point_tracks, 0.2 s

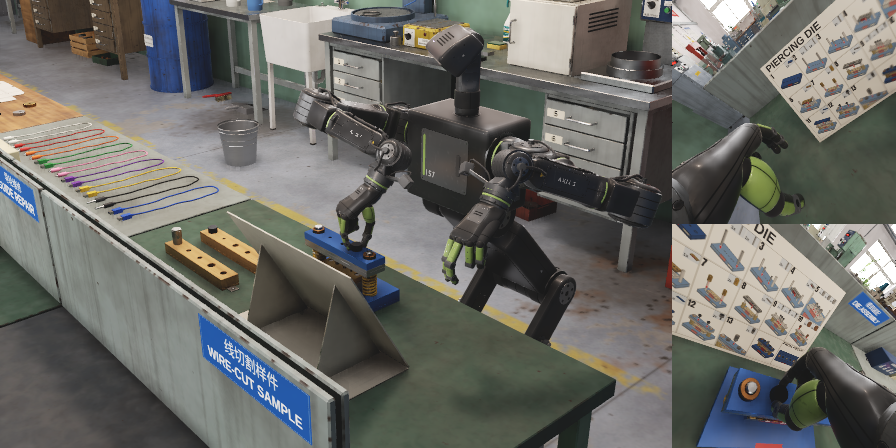R 46 45 1851, 3 92 40, -93 17 -32, 11, tips 15 28 124, 15 63 126, 7 45 63, -10 42 56, -22 42 51. L 259 91 1578, 3 91 41, 77 -28 57, 68, tips 15 -5 124, 24 -88 126, 6 -89 125, -10 -40 66, -21 -39 59. Base. Camera 939, -3 -91 -41
0: (354.1, 194.5, 1.803)
1: (361.1, 241.4, 1.856)
2: (348.7, 243.7, 1.846)
3: (0.015, 0.028, 0.124)
4: (0.015, 0.063, 0.126)
5: (0.007, 0.045, 0.063)
6: (-0.010, 0.042, 0.056)
7: (-0.022, 0.042, 0.051)
10: (467.7, 213.2, 1.529)
11: (480.3, 261.8, 1.603)
12: (450.1, 275.7, 1.553)
13: (0.015, -0.005, 0.124)
14: (0.024, -0.088, 0.126)
15: (0.006, -0.089, 0.125)
16: (-0.010, -0.040, 0.066)
17: (-0.021, -0.039, 0.059)
base: (0.000, 0.000, 0.000)

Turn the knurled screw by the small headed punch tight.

0: (354.8, 194.6, 1.802)
1: (359.2, 242.6, 1.850)
2: (350.6, 242.5, 1.851)
3: (0.017, 0.040, 0.121)
4: (0.017, 0.053, 0.123)
6: (-0.011, 0.043, 0.056)
7: (-0.021, 0.041, 0.051)
10: (467.5, 213.3, 1.529)
11: (480.1, 262.0, 1.603)
12: (450.0, 275.8, 1.553)
14: (0.024, -0.089, 0.125)
